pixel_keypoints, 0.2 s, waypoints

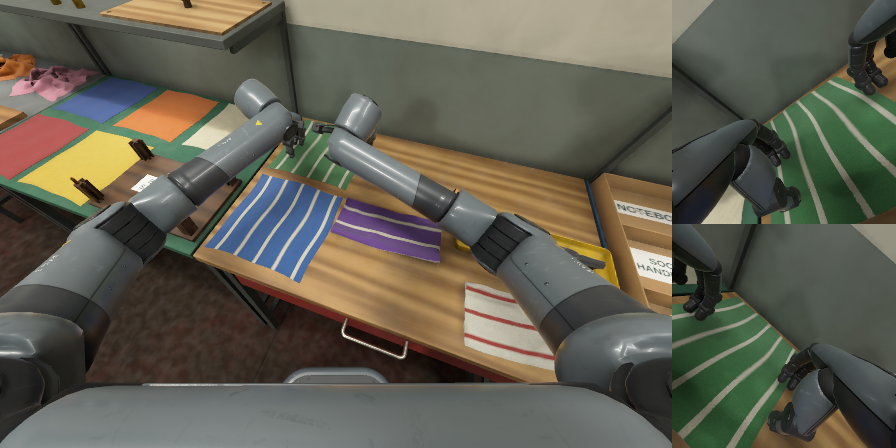R 55 -189 718, 0 55 84, 24 -81 53, 39, tips 16 19 123, 26 75 124, 6 75 125, -13 40 67. L -120 -226 747, 1 55 83, -25 81 -53, 40, tips 17 -19 124, 26 -75 125, 6 -75 125, -13 -40 67. Base. Head 0 55. Camera 1305, 0 -57 -82

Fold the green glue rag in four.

R520342526515409523520385526t500500500i500500500m500500500r500500500 L454322533457387533463370525t500500500i500501500m500501500r500500500 B500500500
